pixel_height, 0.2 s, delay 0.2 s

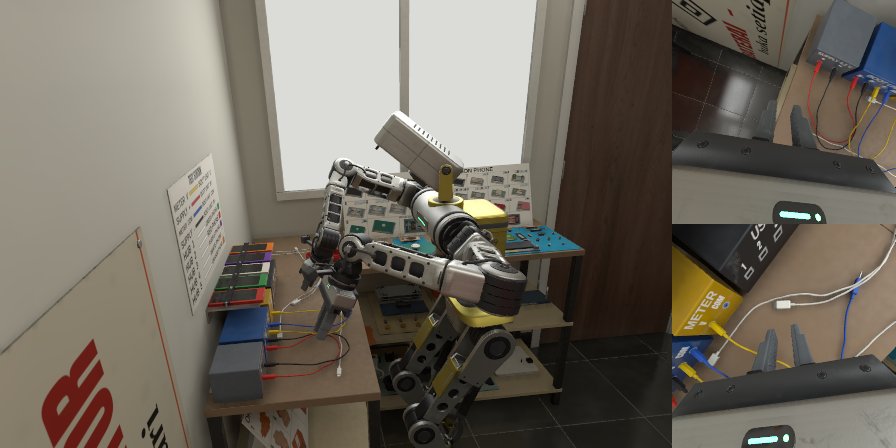R -132 650 1210, -40 88 27, 56 0 83, 21. L -65 534 779, -42 90 -9, -22 0 97, 21. Base. Camera 740, -2 34 94, 100 6 0

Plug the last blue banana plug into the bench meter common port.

R316274092500533500500 L320329205 B500500500
